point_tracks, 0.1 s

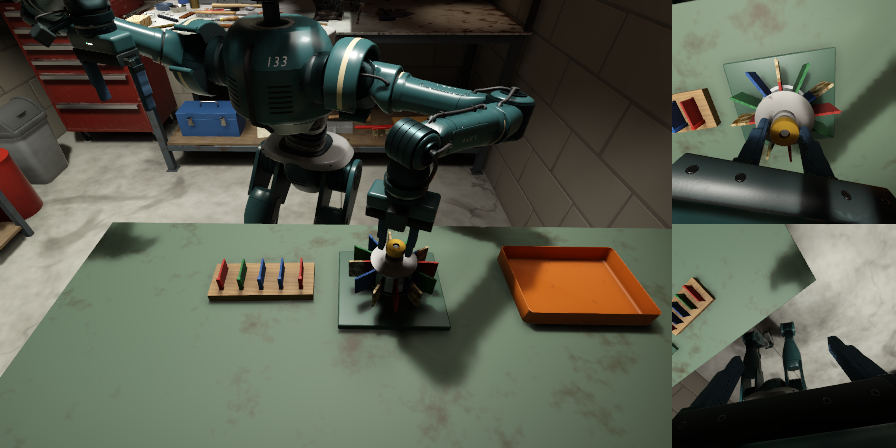R -416 -248 702, 0 74 67, -91 -27 30, 110. L 109 39 647, 0 73 68, 93 26 -28, 39. Base. Camera 598, 0 -74 -67
0: (97.0, 30.7, 0.621)
1: (149.5, 103.1, 0.683)
2: (101.3, 92.3, 0.722)
10: (403.3, 192.4, 0.565)
11: (410.8, 249.1, 0.638)
12: (379.1, 240.2, 0.655)
base: (0.000, 0.000, 0.000)

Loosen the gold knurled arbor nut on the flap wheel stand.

0: (97.0, 30.6, 0.621)
1: (149.5, 103.1, 0.683)
2: (101.3, 92.3, 0.722)
10: (403.4, 192.4, 0.565)
11: (405.2, 248.4, 0.639)
12: (384.8, 240.8, 0.654)
